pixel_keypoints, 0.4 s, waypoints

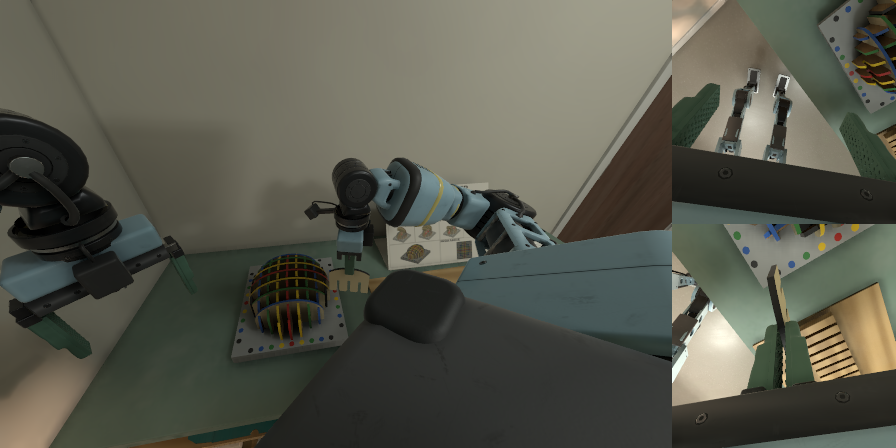R 31 99 512, 0 83 56, 12 -56 82, 5. L -260 117 299, 0 82 57, 66 -42 62, 110. Base. Head -49 34. Camera 623, 0 -82 -57

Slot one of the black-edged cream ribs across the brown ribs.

R442518465450587476451578465 L248524499357586499239685499 B500500500
